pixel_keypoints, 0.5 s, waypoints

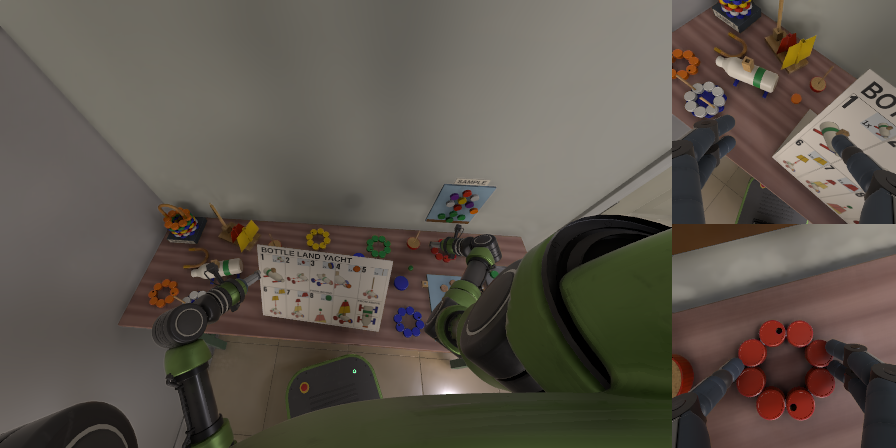R 449 101 1031, 16 15 98, 96 20 -19, 84, tips 0 -50 145, 12 50 147, -12 52 146. L -281 169 714, -19 2 98, 89 -43 18, 99, tips 0 59 145, 12 -57 147, -12 -57 146. Base. Camera 1783, 0 -55 -83

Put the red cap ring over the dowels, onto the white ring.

R616519392593521403617527407t500510500i500491500m500490501 L392602502423570503381601501t500499500i500500500m500500500 B500500500
